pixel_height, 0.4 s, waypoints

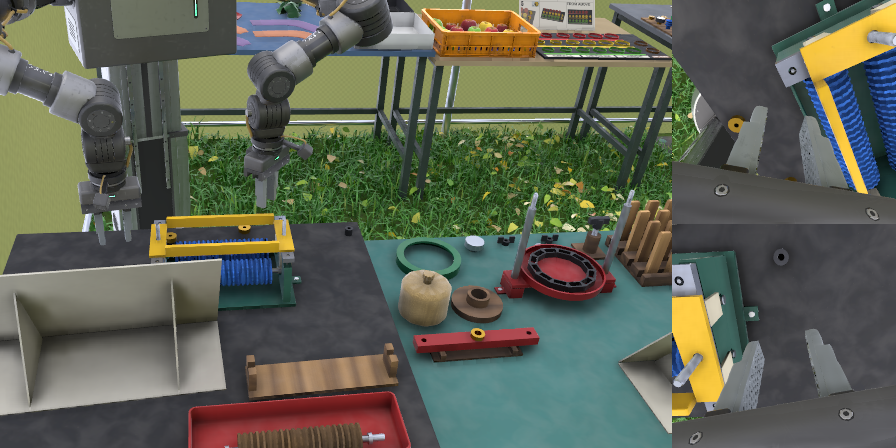R -387 807 1164, 0 100 0, -93 0 -35, 38. L -97 794 1326, 0 100 0, -47 0 -88, 30. Base. Camera 957, 4 54 84, 100 -7 0

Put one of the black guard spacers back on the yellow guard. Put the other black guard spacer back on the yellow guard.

R115257115499483499500 L301199133500565500508 B500500500
